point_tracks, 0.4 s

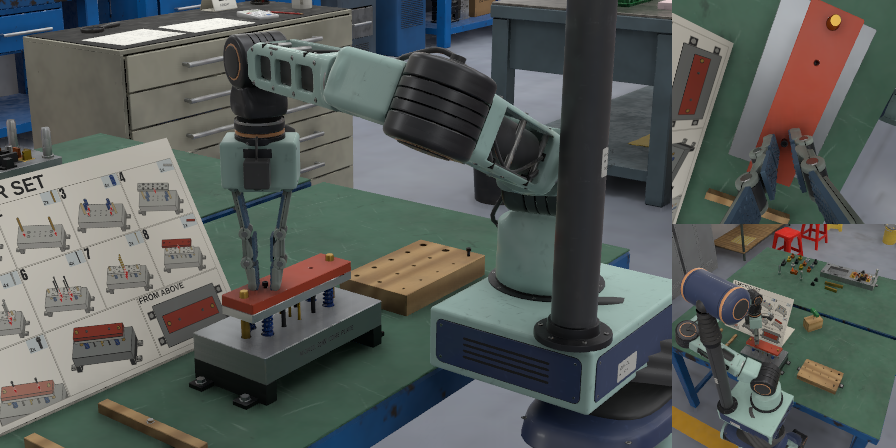R -93 64 1462, 1 95 32, 100 1 -5, 16. Base. Camera 1484, -1 -95 -32
0: (260.6, 183.6, 1.423)
1: (250.0, 271.7, 1.463)
2: (277.2, 271.9, 1.461)
base: (0.000, 0.000, 0.000)

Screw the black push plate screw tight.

0: (260.4, 183.6, 1.423)
1: (254.6, 275.7, 1.449)
2: (272.8, 267.7, 1.475)
